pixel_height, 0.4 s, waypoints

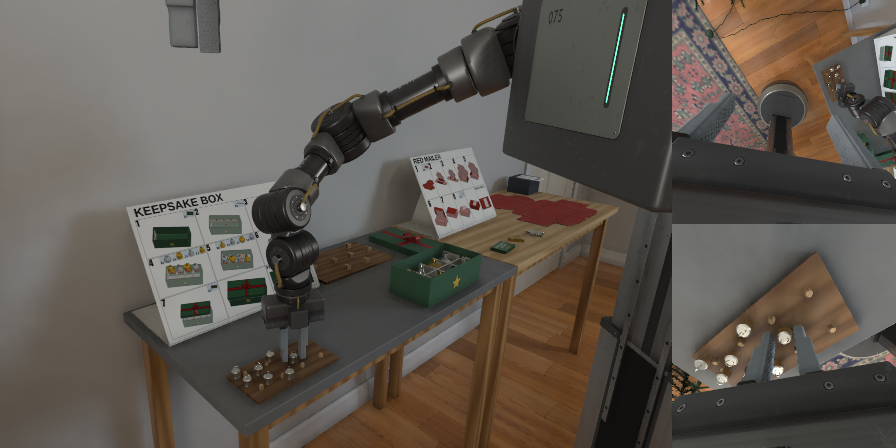R -70 520 781, 0 100 0, 94 0 35, 24. L -127 -27 458, -1 100 0, -8 0 100, 110. Base. Camera 546, 1 31 95, 100 -3 0

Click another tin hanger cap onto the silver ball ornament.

R293353022500500500476 L198036573500500500500 B500501500
